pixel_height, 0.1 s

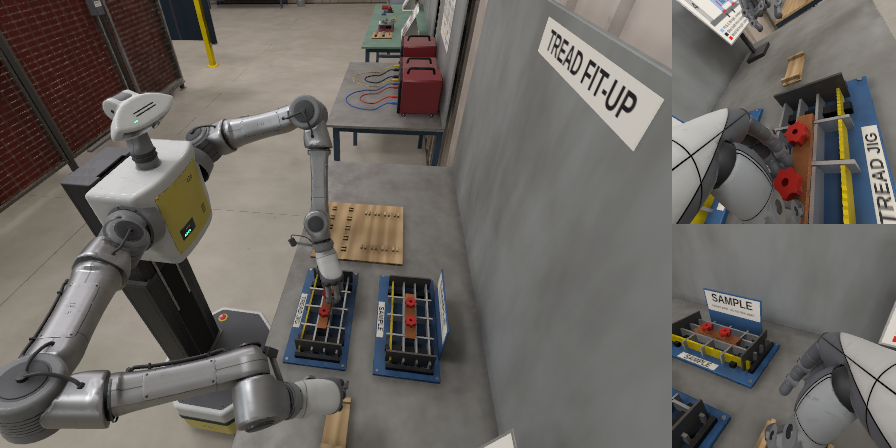R -43 807 364, 3 87 50, 100 0 -6, 21, tips 14 25 134, 17 77 136, 7 47 80, -11 43 71. L -52 898 696, -1 100 0, -39 -1 92, 36, tips 14 -25 134, 26 -77 135, 7 -77 136, -11 -44 71. Base. Camera 959, -2 66 75, 100 3 0

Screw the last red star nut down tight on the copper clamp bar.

R327383152500500500501t500500500i501500500m500500500r500500499 L327292061500445499501t500500500i501499500m500500500r500500500 B500500500
